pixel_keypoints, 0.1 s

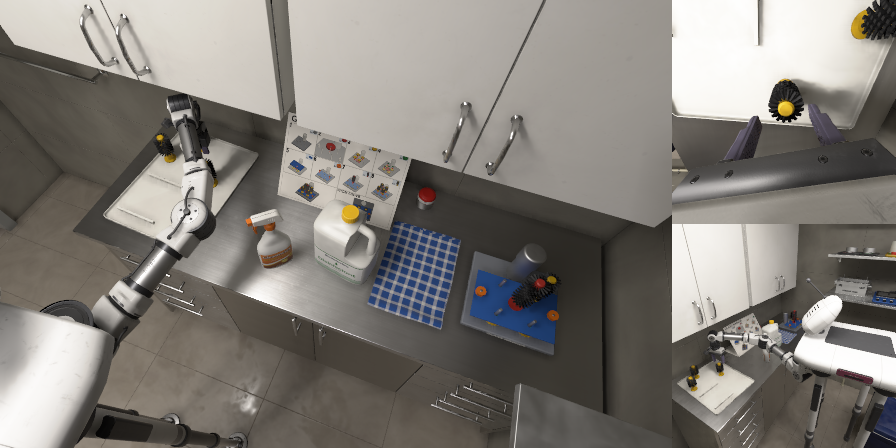R -447 -218 1280, -2 53 85, 9 -84 53, 66. Base. Camera 1124, 3 -53 -85

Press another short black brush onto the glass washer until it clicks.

R356362504363416503370388503 B500500500
